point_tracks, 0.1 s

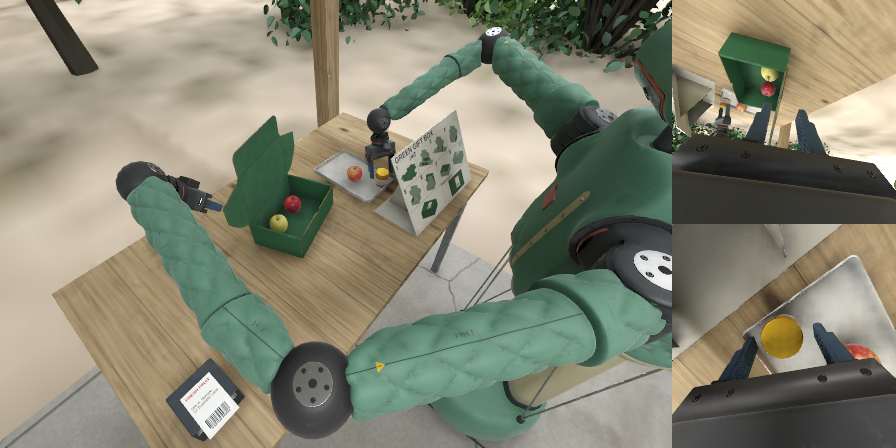R 185 -208 1242, 13 83 55, -90 33 -28, 78. L -330 -49 805, 25 14 96, -93 -25 28, 35. Base. Camera 843, -1 -67 -74
0: (379.0, 143.0, 1.177)
1: (390.9, 168.3, 1.256)
2: (370.0, 175.1, 1.229)
10: (175.4, 193.4, 0.690)
11: (201.3, 201.8, 0.813)
12: (218.2, 206.6, 0.798)
base: (0.000, 0.000, 0.000)

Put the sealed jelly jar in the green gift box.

0: (379.5, 146.0, 1.183)
1: (390.7, 171.3, 1.262)
2: (370.8, 177.7, 1.236)
10: (175.5, 193.4, 0.690)
11: (201.3, 201.8, 0.812)
12: (218.2, 206.6, 0.797)
